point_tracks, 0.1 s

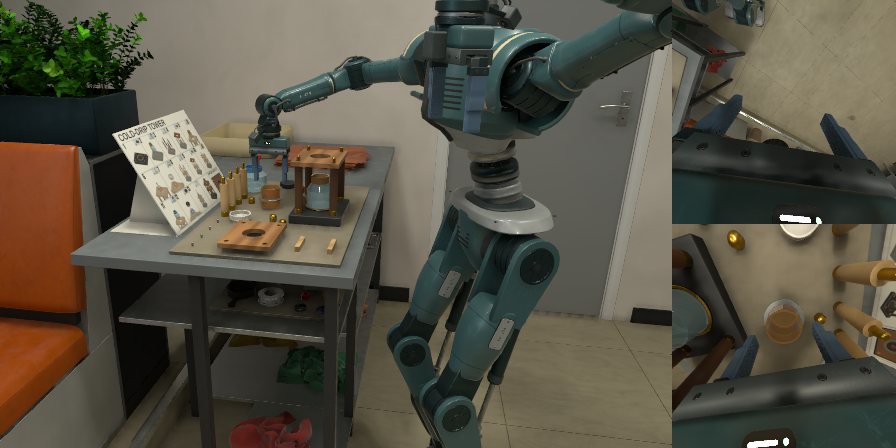R -193 -138 1645, -2 94 34, -99 -7 14, 75. L 164 -151 784, -2 94 34, 23 33 -91, 110. Base. Camera 534, 2 -94 -34
0: (268.4, 135.8, 1.603)
1: (285.2, 177.1, 1.638)
2: (253.9, 175.3, 1.651)
10: (459.2, 25.0, 0.743)
11: (472.4, 123.4, 0.725)
12: (433.4, 108.7, 0.843)
base: (0.000, 0.000, 0.000)

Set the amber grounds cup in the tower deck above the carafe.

0: (268.4, 143.2, 1.610)
1: (285.1, 184.2, 1.644)
2: (253.9, 182.3, 1.658)
